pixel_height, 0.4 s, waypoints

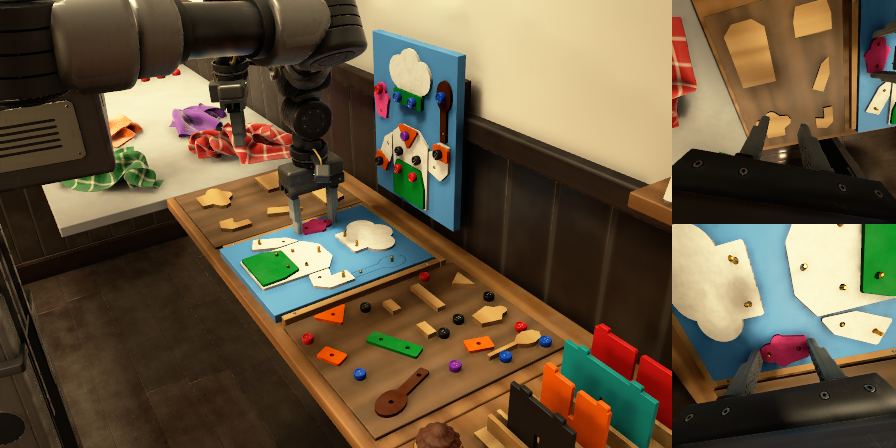R -75 578 1074, 0 100 0, -87 0 -50, 62. L -220 458 1225, 0 100 0, 6 0 -100, 41. Base. Camera 607, -3 48 88, 100 6 0

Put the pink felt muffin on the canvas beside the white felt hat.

R314220030499500499515 L240136148500501499500 B500500500
